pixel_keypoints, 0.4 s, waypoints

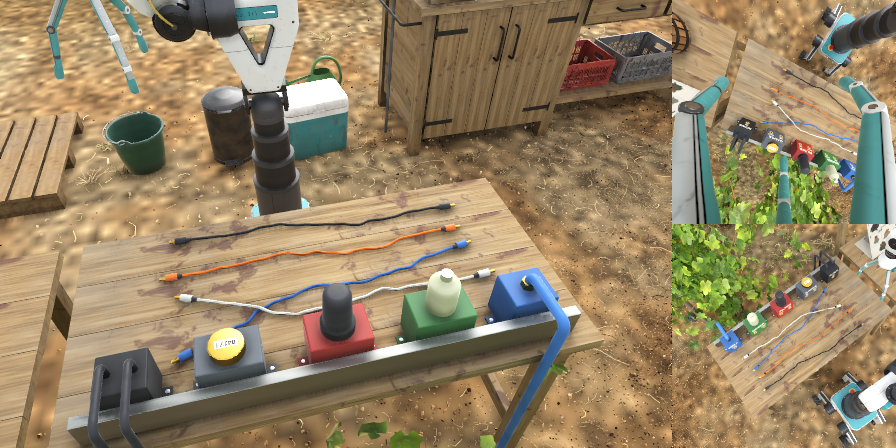R -423 -294 934, 2 72 69, 98 -13 11, 175, tips 0 -96 200, 83 48 200, -83 48 200. Base. Camera 1705, -1 -72 -69

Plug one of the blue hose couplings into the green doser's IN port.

R258169500226274500332259500 B495576511
